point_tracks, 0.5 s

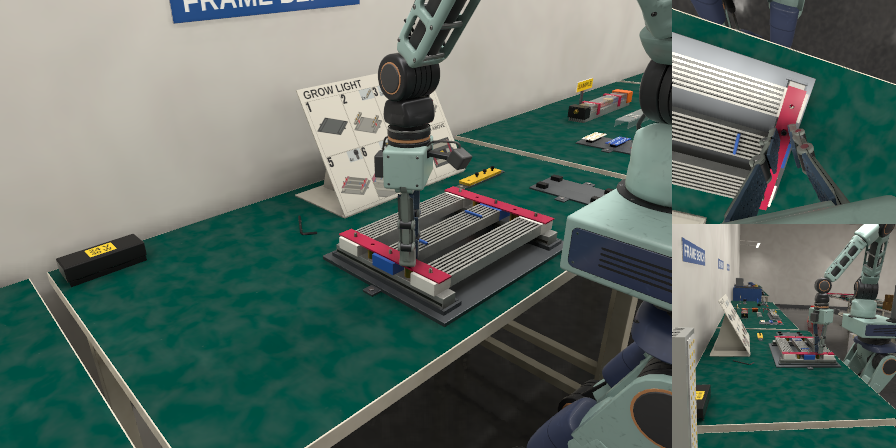R 120 43 879, 6 91 41, -31 41 -86, 18. Base. Camera 1302, -5 -90 -43
0: (408.1, 180.0, 0.830)
1: (410.5, 243.9, 0.895)
2: (406.1, 254.3, 0.863)
base: (0.000, 0.000, 0.000)

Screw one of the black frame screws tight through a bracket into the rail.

0: (408.0, 183.0, 0.832)
1: (406.6, 248.9, 0.890)
2: (410.2, 254.3, 0.872)
